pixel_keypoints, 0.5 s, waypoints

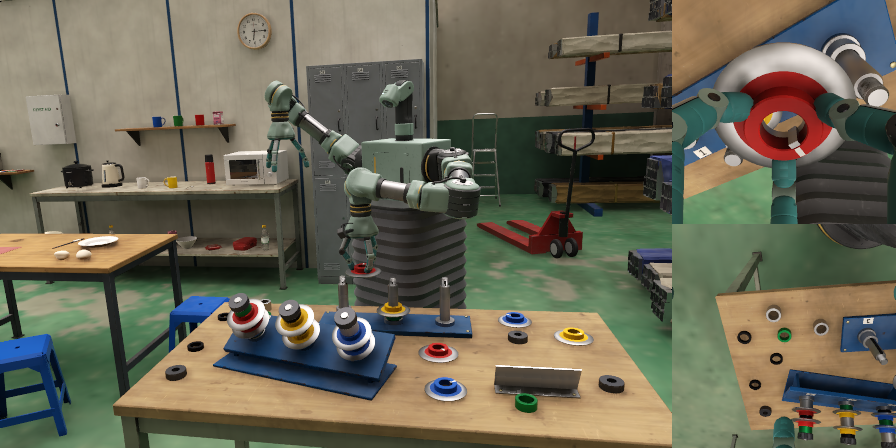R -182 -202 1818, 5 98 22, 70 12 -70, 142, tips 0 -82 147, 71 41 147, -71 41 147. L 78 120 1516, 5 98 21, -98 1 18, 45, tips 0 30 146, 27 -15 146, -26 -15 145. Base. Camera 647, -5 -98 -21

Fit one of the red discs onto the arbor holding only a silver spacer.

R444359501 L503507538497565537513565538t500474488i469519481m533518481 B500500500
